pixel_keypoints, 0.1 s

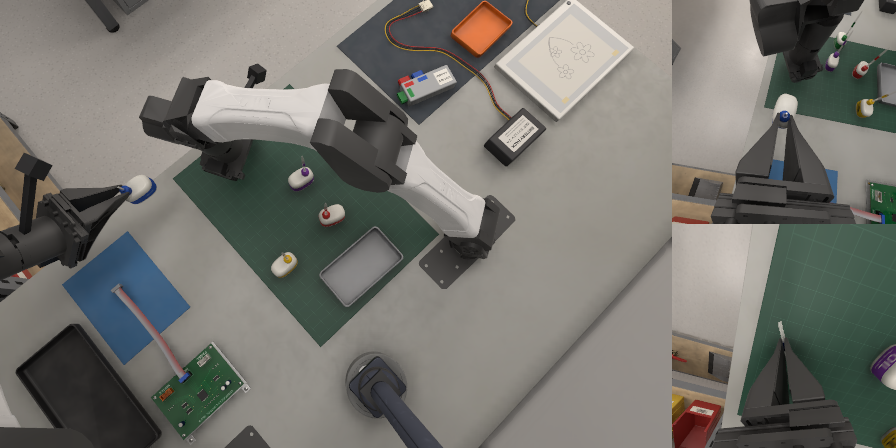R -170 -170 799, 5 5 100, 95 32 -6, 4. L -325 -45 613, 48 -38 79, 70 70 -9, 13. Camera 1556, 0 -22 -97

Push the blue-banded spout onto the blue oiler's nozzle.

R393340499408366499417370499 L198499500288462501278446499
